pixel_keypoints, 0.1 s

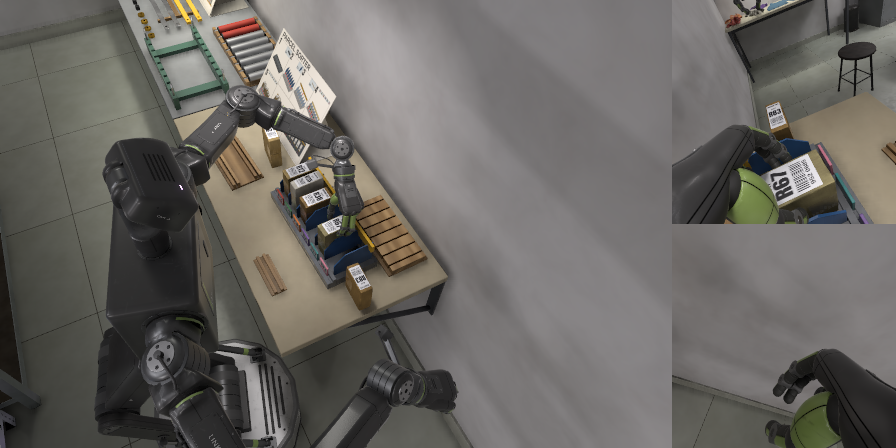R 193 358 1059, 0 58 81, 98 -17 12, 26, tips 15 26 125, 24 67 125, 6 67 125, -10 40 66, -22 39 59. L 1 2 1462, -28 69 66, -49 -70 52, 50, tips 16 -14 125, 24 -79 126, 7 -79 125, -10 -43 56, -22 -42 51. Base. Camera 1326, 1 -59 -81

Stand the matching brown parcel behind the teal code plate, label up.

R600724500581757500599751499t500500500i500501500m500500500r500500500l500500500 L512446490493478492506507488t500505500i500494500m500494500r500502505l500502505 B500500500
